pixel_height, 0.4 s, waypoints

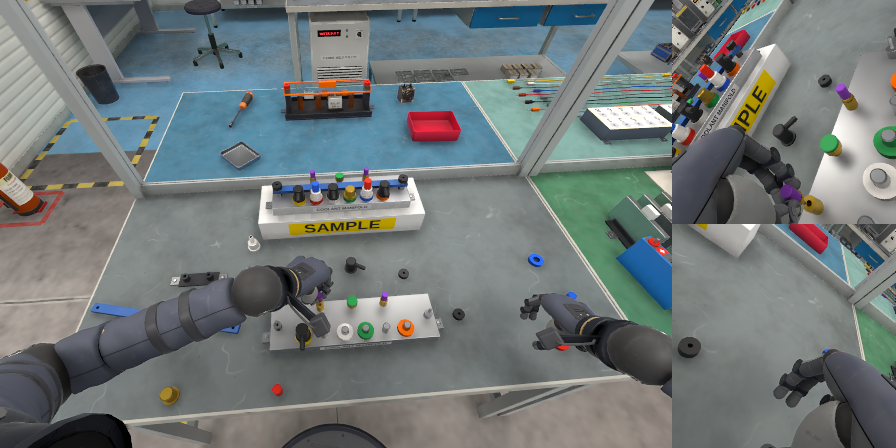R 398 619 227, -1 100 0, 10 0 99, 43, tips 15 18 125, 24 76 126, 6 76 125, -10 40 66, -21 39 59. L -39 607 294, 2 100 4, -58 5 -81, 1, tips 14 -37 124, 24 -57 126, 6 -48 123, -11 -42 56, -22 -42 51. Base. Camera 693, 0 78 63, 100 0 0

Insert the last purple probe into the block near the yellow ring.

R568331064500519500499t500500500i500500500m500500500r500500500l500500500 L319296086500500500499t502489497i498514494m500498501r500500500l501501501 B500500500
